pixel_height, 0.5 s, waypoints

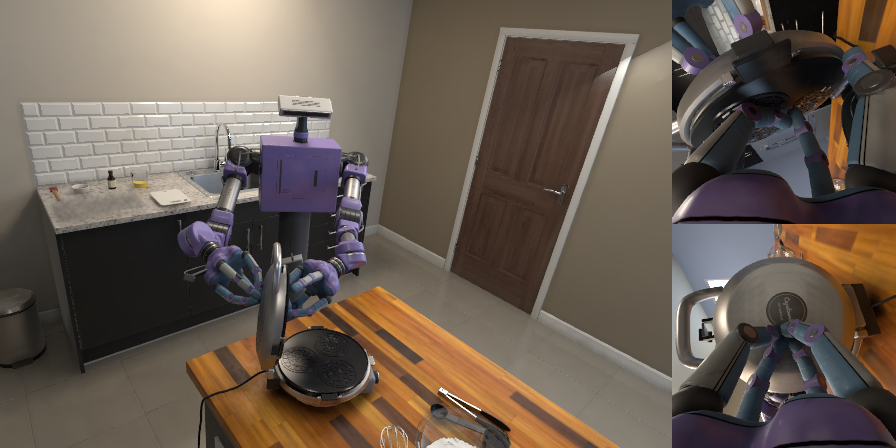R -142 622 915, 76 24 -60, 30 68 67, 1, tips 0 -15 180, 12 -7 179, 11 6 176, 1 -2 173. L -69 649 912, -65 26 -72, -22 84 50, 195, tips 0 109 180, -4 -1 164, 0 -118 175, -8 12 176. Camera 873, 4 40 92, 99 -10 0

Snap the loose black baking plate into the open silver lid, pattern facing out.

R257295250500500500499t500508496i492504496m492499500r495500503 L284306223500499500500t500500500i513508509m500501500r503491499
